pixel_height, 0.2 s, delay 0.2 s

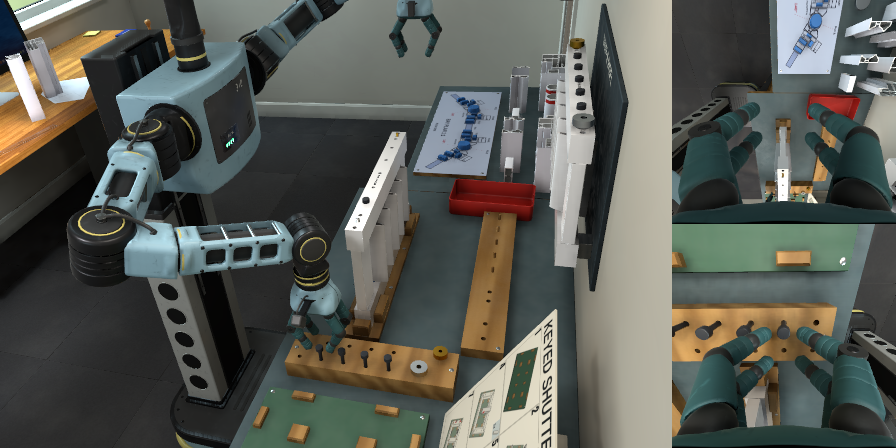R -106 773 788, 0 100 0, -96 0 29, 25, tips 18 -20 131, 19 21 131, -19 20 131, -19 -20 131. L 147 484 1458, 0 100 0, 96 -1 -29, 50, tips 18 33 131, 19 -33 131, -19 -33 131, -19 33 131. Base. Camera 834, -6 56 83, 99 10 0

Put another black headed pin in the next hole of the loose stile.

R321337060500500500488t500507500i500494500m500492500r500506500 L415048350500500500499t500500500i500500500m500500500r500500500 B500500500
